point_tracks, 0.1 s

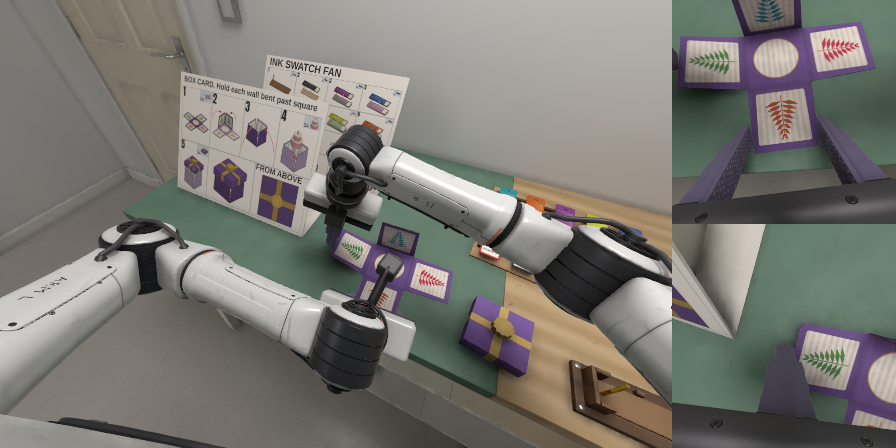R -8 30 587, -14 49 86, 93 37 -6, 0. L 71 159 500, 23 17 96, 92 29 -27, 78. Base. Camera 490, 0 -68 -73
0: (339.4, 207.4, 0.484)
1: (327.0, 234.8, 0.588)
2: (335.4, 238.2, 0.587)
10: (364.8, 318.1, 0.385)
11: (398.1, 317.3, 0.486)
12: (348.2, 297.7, 0.513)
base: (0.000, 0.000, 0.000)

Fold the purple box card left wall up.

0: (346.2, 200.1, 0.463)
1: (332.7, 229.8, 0.568)
2: (341.5, 233.0, 0.567)
10: (364.2, 316.9, 0.388)
11: (395.6, 315.5, 0.490)
12: (349.0, 297.7, 0.515)
